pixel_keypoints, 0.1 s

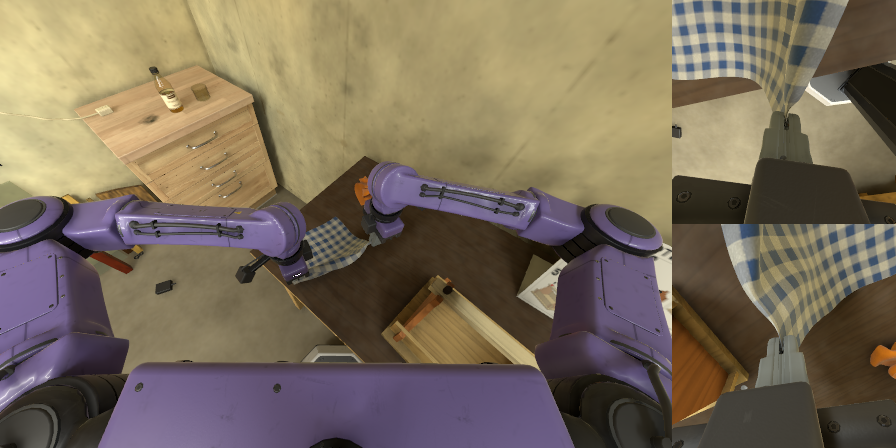R 105 41 593, 0 55 83, -40 -76 50, 2. L -96 122 548, 1 55 83, 43 75 -50, 3. Base. Head 0 56. Camera 711, 0 -56 -83

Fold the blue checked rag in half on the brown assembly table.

R544473380536523403534516399 L429503430443550444443542440 B500500500
